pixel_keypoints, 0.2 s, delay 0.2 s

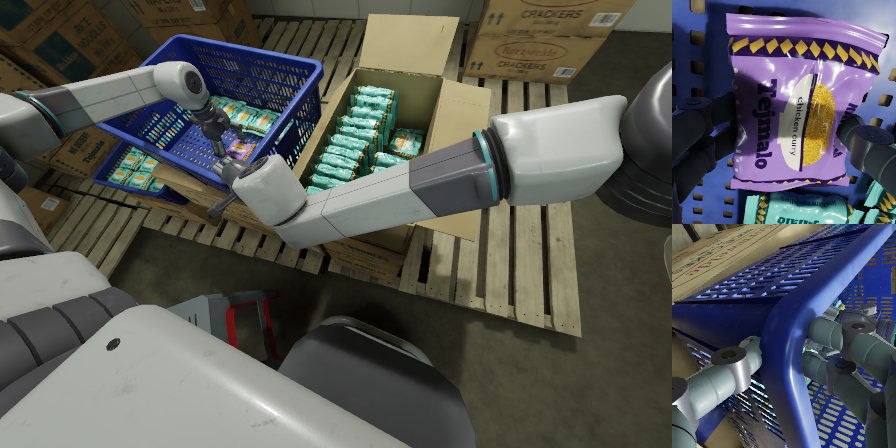R -222 -95 496, -56 -20 80, -52 -67 -53, 19, tips 0 -18 145, 12 22 146, -12 15 146. L -325 -241 736, 15 38 91, 36 -88 31, 54, tips 0 40 146, 12 -31 147, -12 -32 147. Camera 1179, -15 -38 -91

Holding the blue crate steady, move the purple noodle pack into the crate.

R413439499403441491395428507t500506498i500496499m500497499 L385361554411390544402412549t500498500i500501500m500501500
